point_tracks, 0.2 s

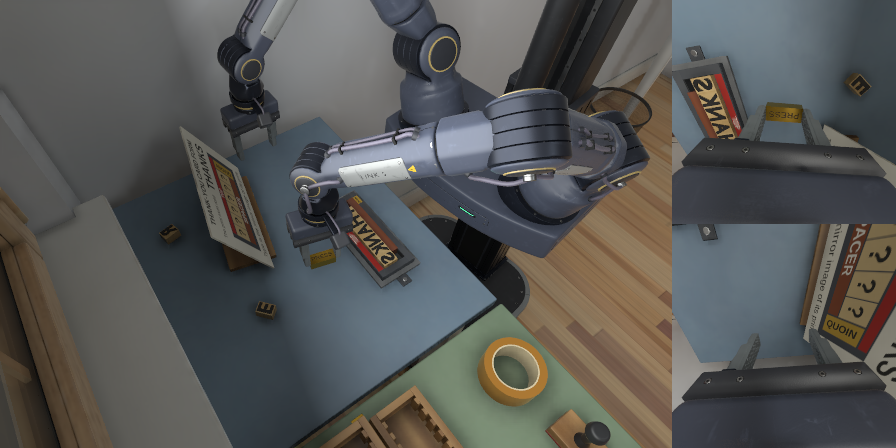R -178 -173 1045, -1 59 81, -83 45 -33, 70. L -28 59 903, 1 64 77, -94 27 -21, 50. Base. Camera 849, 1 -59 -81
0: (247.9, 103.2, 0.948)
1: (273.1, 138.0, 1.060)
2: (237.6, 153.8, 1.030)
10: (318.0, 212.7, 0.811)
11: (303.3, 258.8, 0.896)
12: (337.7, 248.4, 0.911)
base: (0.000, 0.000, 0.000)

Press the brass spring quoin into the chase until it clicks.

0: (248.0, 103.1, 0.948)
1: (273.1, 137.9, 1.061)
2: (237.6, 153.7, 1.031)
10: (324.7, 185.9, 0.847)
11: (313.1, 232.8, 0.931)
12: (340.7, 222.7, 0.947)
